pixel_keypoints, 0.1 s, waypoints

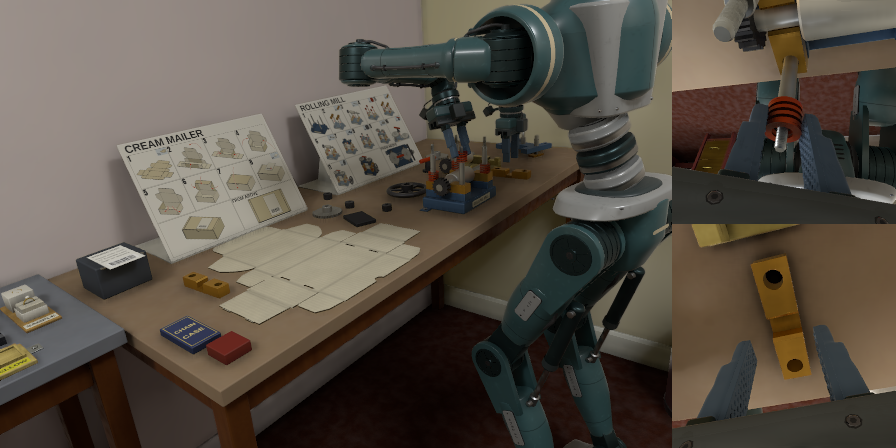R 531 -206 1598, 10 94 33, 67 -31 68, 46. L 315 -183 1329, 25 97 -7, 92 -21 32, 26. Base. Camera 471, -10 -93 -34

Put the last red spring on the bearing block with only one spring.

R673339500 L610330503626397500619398506 B500500500
